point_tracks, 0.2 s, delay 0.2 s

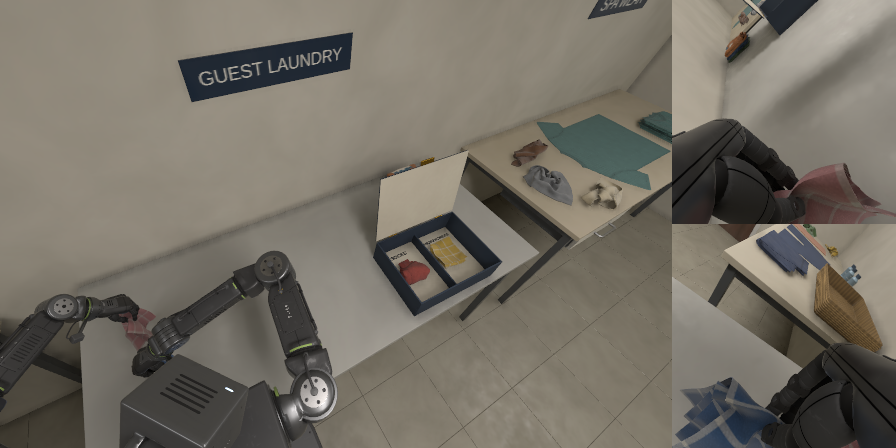R -508 416 857, -7 64 76, -94 21 -26, 0, tips 12 28 104, 19 40 105, 4 42 106, -11 38 102, -23 61 92. L -635 293 950, -3 62 78, -80 45 -39, 0, tips 12 -30 104, 18 -44 106, 4 -41 106, -10 -39 103, -23 -39 92. Base. Camera 1116, 5 -64 -77
0: (136.0, 358.1, 0.766)
1: (158.2, 370.0, 0.860)
2: (150.4, 372.4, 0.855)
3: (0.012, 0.028, 0.104)
4: (0.019, 0.040, 0.105)
5: (0.004, 0.042, 0.106)
6: (-0.011, 0.038, 0.102)
7: (-0.023, 0.061, 0.092)
10: (110.2, 300.7, 0.856)
11: (127.6, 319.0, 0.946)
12: (134.4, 315.3, 0.953)
13: (0.012, -0.030, 0.104)
14: (0.018, -0.044, 0.106)
15: (0.004, -0.041, 0.106)
16: (-0.010, -0.039, 0.103)
17: (-0.023, -0.039, 0.092)
base: (0.000, 0.000, 0.000)

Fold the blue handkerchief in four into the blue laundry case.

0: (150.4, 345.2, 0.775)
1: (170.6, 358.8, 0.869)
2: (163.2, 359.3, 0.866)
3: (0.013, 0.039, 0.101)
4: (0.017, 0.033, 0.102)
5: (0.004, 0.038, 0.104)
6: (-0.011, 0.039, 0.102)
7: (-0.023, 0.060, 0.091)
10: (99.2, 306.3, 0.831)
11: (118.9, 324.8, 0.921)
12: (125.3, 319.8, 0.930)
13: (0.014, -0.042, 0.100)
14: (0.017, -0.037, 0.103)
15: (0.004, -0.038, 0.104)
16: (-0.010, -0.039, 0.102)
